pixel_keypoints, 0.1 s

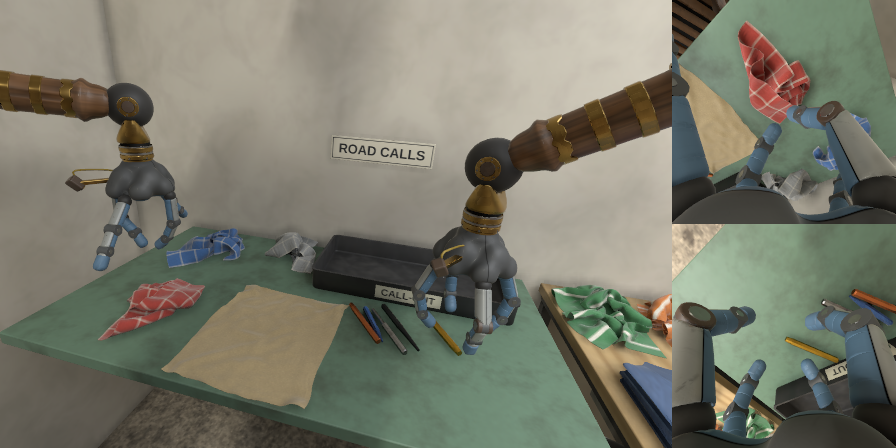R 223 174 606, -5 93 36, 5 -36 93, 93, tips 0 -63 179, 51 0 179, 0 50 179, -53 0 179. L -410 37 740, -5 93 36, -99 -8 6, 18, tips 0 19 179, 146 0 158, 0 -19 179, -143 0 160. Base. Camera 485, 6 -93 -36

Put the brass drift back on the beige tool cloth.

R633552522626662542616616506t500512500i488500500m500488500r513500500 L307445500305522500324524500t500499499i500500500m500500500r497500497 B500500500
